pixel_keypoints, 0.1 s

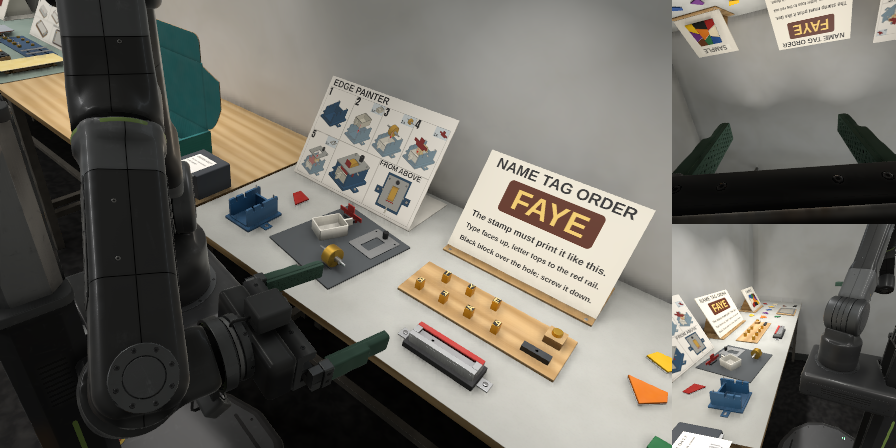R 7 88 530, 81 -22 54, -57 -54 62, 110. Camera 714, 7 -82 -57

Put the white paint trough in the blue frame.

R406700524
